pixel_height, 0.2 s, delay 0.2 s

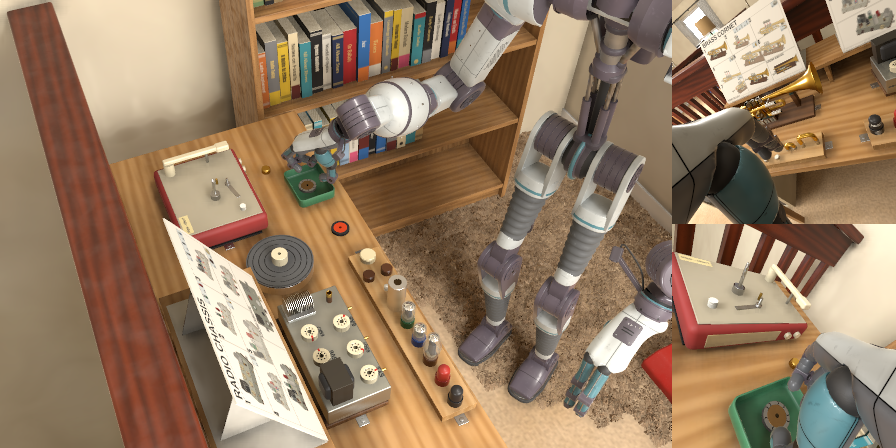R -69 1341 1346, -1 100 0, -89 -1 45, 30, tips 24 23 134, 24 94 135, 9 54 93. L 463 1192 680, 0 100 0, 68 0 73, 119, tips 21 14 152, 30 -130 154, 6 -130 154. Base. Camera 1404, 0 75 66, 100 0 0

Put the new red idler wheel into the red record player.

R331198066500486500499t500500500i500500500m500500499 L594376212m500500500 B500500500
